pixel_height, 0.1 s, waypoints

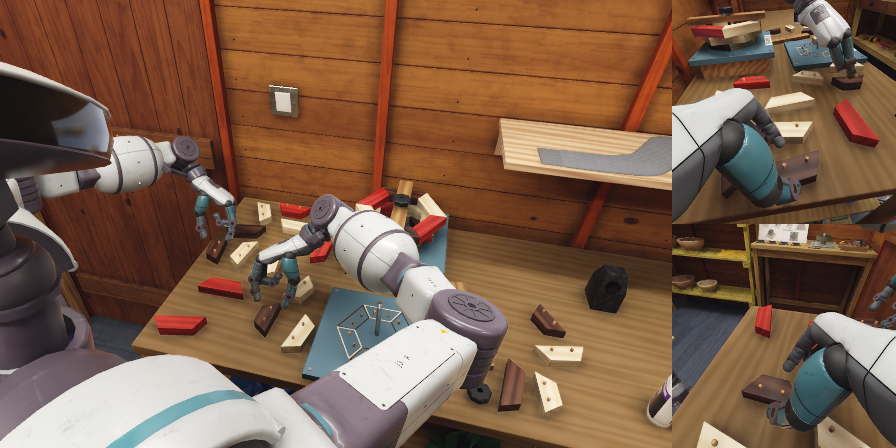R -145 776 744, -14 88 -46, -95 1 31, 32, tips 22 22 153, 22 94 155, 9 54 93. L -334 782 999, -5 89 -45, -99 0 11, 32, tips 22 -22 153, 22 -94 155, 9 -54 93. Base. Camera 839, 1 60 80, 100 -1 0

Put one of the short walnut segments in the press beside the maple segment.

R268298056501499500501t500500500i500499500m500500499 L216233057500500500499t500500500i500499500m501500500 B500500500
